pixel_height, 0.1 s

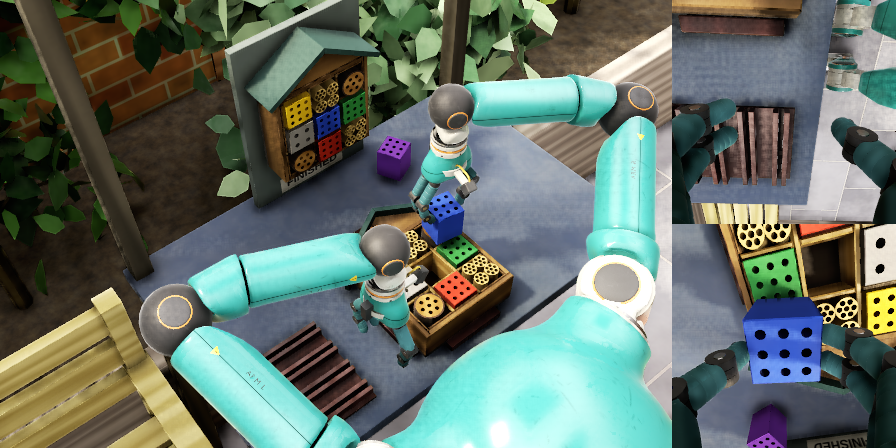R 139 1059 929, 1 100 1, -89 1 -46, 48, tips 0 -33 145, 12 33 146, -12 33 146. L 25 1096 674, 0 100 -1, 59 -1 -81, 71, tips 0 45 145, 12 -44 147, -12 -44 146. Base. Camera 1222, -4 76 64, 100 5 0

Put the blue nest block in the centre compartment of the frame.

R436225160499487501485t500518495i500485497m500485497 L384339127500500500501t500500500i500499500m500500500
